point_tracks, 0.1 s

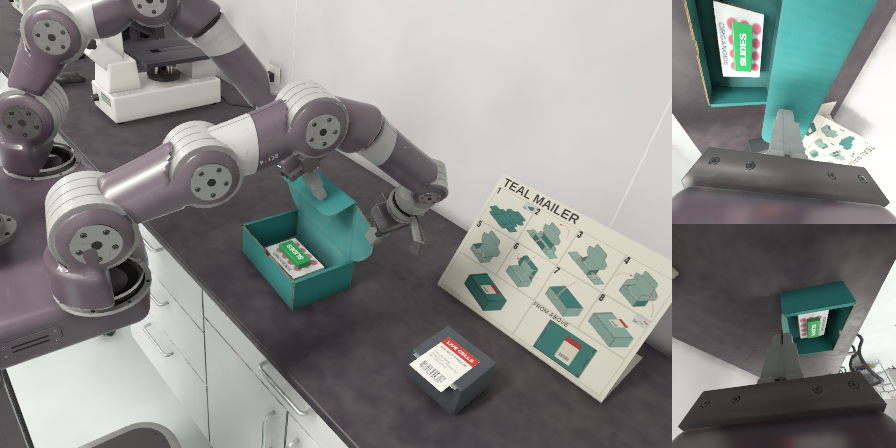R 79 26 1121, -36 44 82, -82 27 -51, 2. L -37 -68 1157, 37 71 60, 76 -60 25, 0. Base. Camera 838, 10 -82 -57
0: (399.9, 208.5, 1.023)
1: (377.2, 234.1, 1.127)
2: (368.9, 237.0, 1.116)
10: (294.3, 146.2, 1.085)
11: (321.3, 188.3, 1.159)
12: (314.1, 193.9, 1.154)
base: (0.000, 0.000, 0.000)

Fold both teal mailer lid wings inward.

0: (400.4, 208.1, 1.022)
1: (377.1, 234.0, 1.126)
2: (369.4, 236.6, 1.115)
10: (292.8, 158.1, 1.100)
11: (319.0, 199.2, 1.175)
12: (311.9, 204.6, 1.170)
